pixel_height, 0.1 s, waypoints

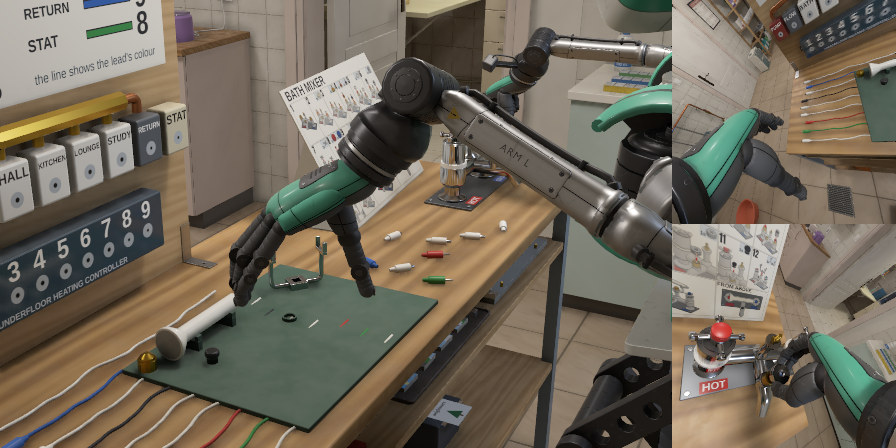R 337 514 1839, 0 100 0, -40 0 92, 26, tips 16 27 124, 23 68 125, 6 68 125, -10 43 56, -22 42 51. L -31 375 797, -1 100 0, 100 1 -1, 96, tips 15 12 123, 21 -106 124, 4 -106 125, -13 -107 122, -28 -104 102. Base. Camera 648, 0 36 93, 100 0 0

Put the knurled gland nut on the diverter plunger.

R497139117501501499485t500513497i499493499m500495498r500499500l501499501 L305284274 B500499500
